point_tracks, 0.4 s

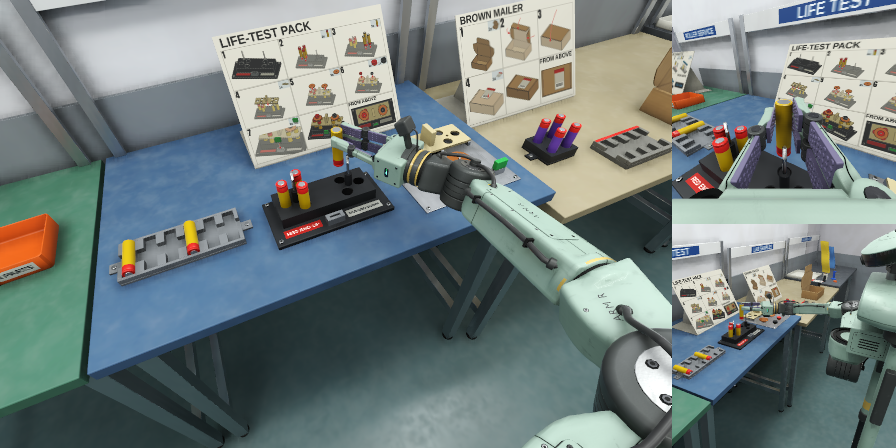R 16 -165 651, -80 -42 44, 60 -61 51, 21. Base. Camera 517, -5 -67 -74
0: (397.5, 159.2, 0.599)
1: (337.1, 143.8, 0.641)
2: (349.6, 133.6, 0.662)
base: (0.000, 0.000, 0.000)

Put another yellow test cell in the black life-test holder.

0: (396.2, 172.9, 0.622)
1: (338.6, 156.7, 0.665)
2: (349.5, 147.3, 0.684)
